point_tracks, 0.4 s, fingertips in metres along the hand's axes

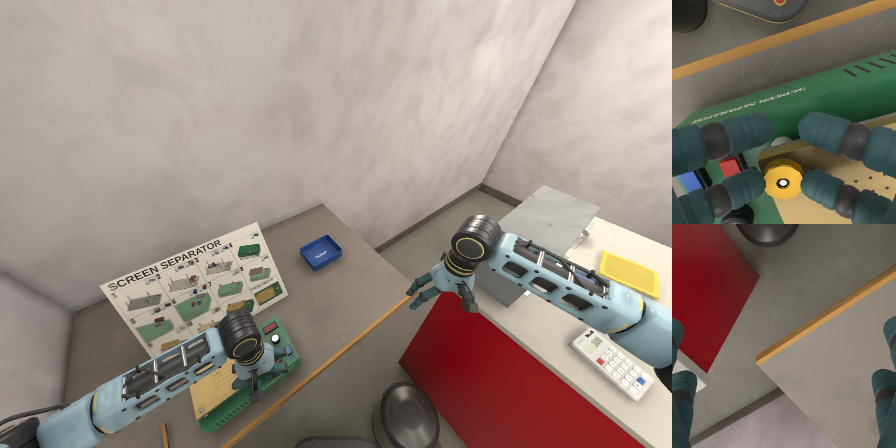R 257 187 562, 0 73 68, -100 0 0, 112, tips 19 -66 131, 19 66 131, -19 66 131, -19 -66 131. L -185 390 580, 3 79 62, -95 21 -23, 11, tips 19 15 107, 19 -13 106, -19 -18 109, -19 17 109. Base. Head 0 43. Camera 776, 0 -73 -68
0: (454.9, 269.3, 0.480)
1: (463.7, 297.3, 0.562)
2: (411.2, 297.5, 0.562)
3 thumb: (0.019, -0.066, 0.131)
4 index: (0.019, 0.066, 0.131)
5 middle: (-0.019, 0.066, 0.131)
6 ring: (-0.019, -0.066, 0.131)
10: (251.6, 353.9, 0.506)
11: (257.2, 375.9, 0.576)
12: (269.6, 371.5, 0.583)
13 thumb: (0.019, 0.015, 0.107)
14 index: (0.019, -0.013, 0.106)
15 middle: (-0.019, -0.018, 0.109)
16 ring: (-0.019, 0.017, 0.109)
base: (0.000, 0.000, 0.000)
head: (0.000, 0.751)

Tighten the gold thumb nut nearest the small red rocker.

0: (455.1, 269.5, 0.479)
1: (463.8, 297.5, 0.562)
2: (411.3, 297.6, 0.561)
10: (247.9, 353.4, 0.506)
11: (252.7, 368.5, 0.588)
12: (260.5, 376.8, 0.574)
13 thumb: (0.019, 0.014, 0.107)
15 middle: (-0.019, -0.013, 0.106)
16 ring: (-0.019, 0.013, 0.106)
